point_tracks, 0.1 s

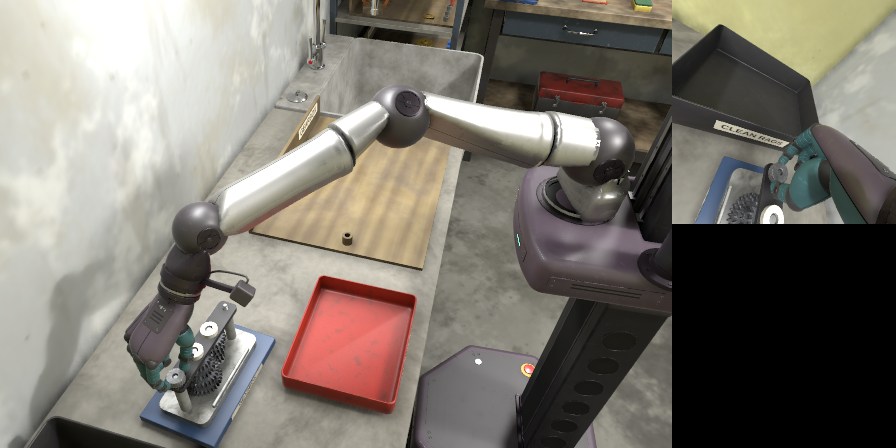R -244 227 790, -1 74 68, -59 54 -60, 13, tips 14 27 125, 16 65 125, 7 45 70, -10 42 62, -22 41 56. Base. Camera 1697, 1 -73 -68
0: (155.5, 325.9, 0.709)
1: (181.1, 366.4, 0.800)
2: (164.3, 381.9, 0.780)
3: (0.014, 0.027, 0.125)
4: (0.016, 0.065, 0.125)
5: (0.007, 0.045, 0.070)
6: (-0.010, 0.042, 0.062)
7: (-0.022, 0.041, 0.056)
base: (0.000, 0.000, 0.000)

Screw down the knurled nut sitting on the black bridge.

0: (155.8, 326.1, 0.708)
1: (181.7, 366.3, 0.799)
2: (164.4, 382.4, 0.779)
3: (0.017, 0.025, 0.125)
4: (0.014, 0.067, 0.125)
5: (0.007, 0.045, 0.069)
7: (-0.021, 0.041, 0.055)
